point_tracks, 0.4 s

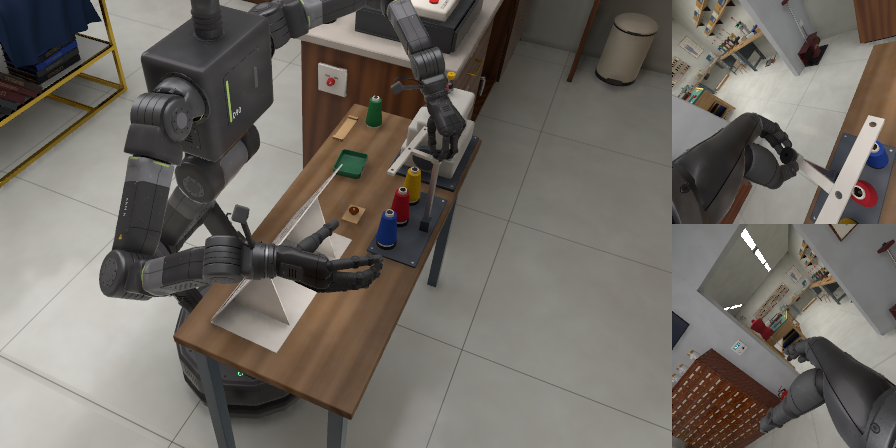R 31 33 1026, 79 -37 49, 61 53 -59, 96, tips 15 -12 123, 21 106 124, 4 106 125, -13 107 122, -28 104 102. L 264 -184 1526, 0 72 69, -50 -60 63, 20, tips 19 -29 124, 23 -65 126, 5 -62 125, -10 -43 56, -22 -42 51. Base. Camera 1240, 3 -70 -71
0: (295.5, 270.4, 0.967)
1: (332.2, 224.3, 1.060)
2: (374.7, 261.3, 0.992)
3: (0.015, -0.012, 0.123)
4: (0.021, 0.106, 0.124)
5: (0.004, 0.106, 0.125)
6: (-0.013, 0.107, 0.122)
7: (-0.028, 0.104, 0.102)
10: (443.9, 111.4, 1.443)
11: (433.5, 147.3, 1.539)
12: (442.8, 155.4, 1.514)
13: (0.019, -0.029, 0.124)
14: (0.023, -0.065, 0.126)
15: (0.005, -0.062, 0.125)
16: (-0.010, -0.043, 0.056)
17: (-0.022, -0.042, 0.051)
base: (0.000, 0.000, 0.000)

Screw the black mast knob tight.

0: (295.3, 270.4, 0.967)
1: (332.1, 224.3, 1.060)
2: (374.5, 261.3, 0.992)
10: (443.5, 111.5, 1.443)
11: (432.4, 146.7, 1.541)
12: (443.2, 156.2, 1.512)
13: (0.019, -0.025, 0.124)
14: (0.023, -0.068, 0.126)
15: (0.005, -0.066, 0.125)
16: (-0.010, -0.042, 0.056)
